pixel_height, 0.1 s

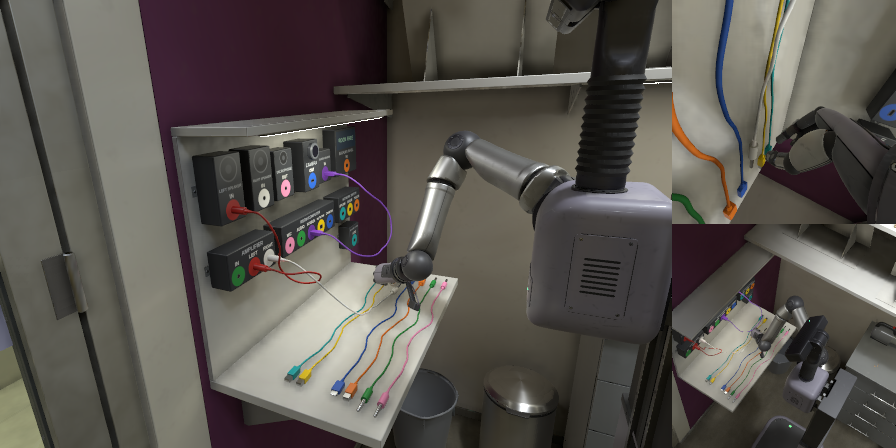R 130 489 1007, 29 62 73, -93 0 37, 8, tips 13 25 104, 13 53 106, 6 37 62, -9 34 56. Base. Camera 534, -1 30 96, 100 4 0

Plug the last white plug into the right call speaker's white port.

R390289019500504501501t500500501i501501500m500500500r500500500
